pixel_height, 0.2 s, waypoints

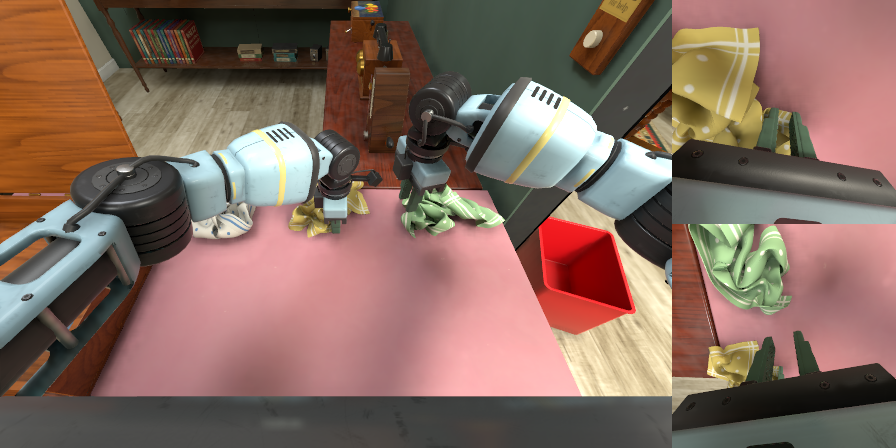R 150 417 389, -1 100 0, 26 1 -97, 26. L 0 524 407, 1 100 1, 0 1 -100, 16. Base. Head 0 52. Camera 537, 0 79 62, 100 0 0

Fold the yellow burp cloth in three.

R407199120 L335225010499500500495
